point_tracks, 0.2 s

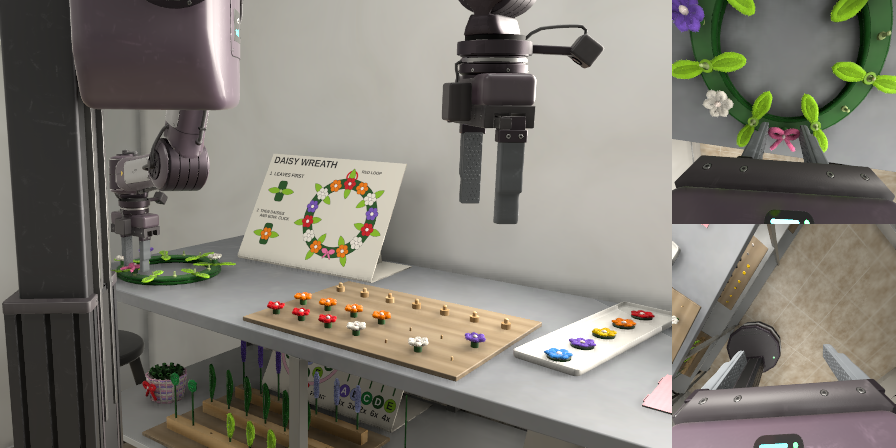R 148 -23 694, -1 98 18, 9 18 -98, 110. L -457 93 1618, -2 98 19, 84 12 -53, 43. Base. Camera 434, 1 -98 -18
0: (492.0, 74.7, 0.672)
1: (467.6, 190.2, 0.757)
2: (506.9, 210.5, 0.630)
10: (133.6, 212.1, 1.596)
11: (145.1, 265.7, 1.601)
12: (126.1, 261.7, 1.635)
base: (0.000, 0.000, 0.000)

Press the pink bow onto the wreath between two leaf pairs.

0: (491.8, 74.8, 0.672)
1: (467.6, 190.3, 0.758)
2: (506.8, 210.6, 0.630)
10: (133.0, 212.9, 1.595)
11: (147.1, 267.0, 1.596)
12: (123.7, 262.2, 1.638)
